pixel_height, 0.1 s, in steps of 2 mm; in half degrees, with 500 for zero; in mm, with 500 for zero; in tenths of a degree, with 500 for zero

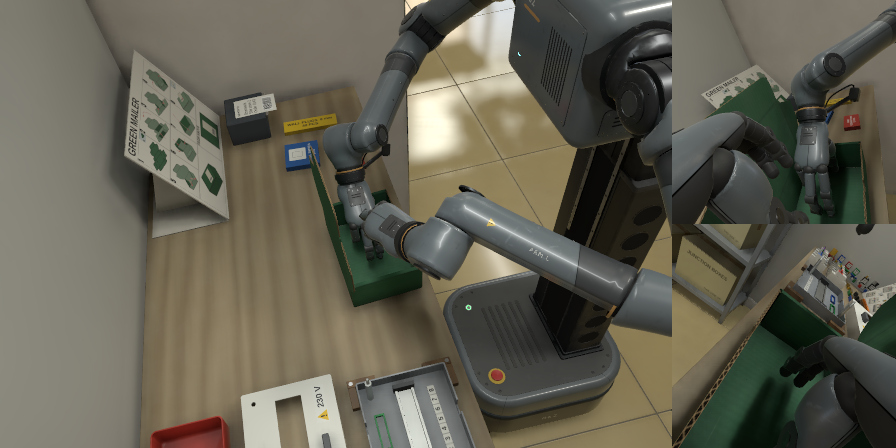R -38 940 756, 1 100 -2, 17 -2 -99, 90, tips 17 -7 123, 28 100 125, 6 100 125, -13 40 66. L 13 770 622, 2 92 40, 72 26 -64, 45, tips 17 -16 123, 26 -78 125, 6 -78 124, -13 -40 66. Base. Camera 1776, -9 76 64, 99 12 0

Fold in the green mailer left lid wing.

R370236418500500500499t500500500i500500500m500500500r500500500 L384233514512487493501t500500500i500500500m500500500r500500500 B500500500
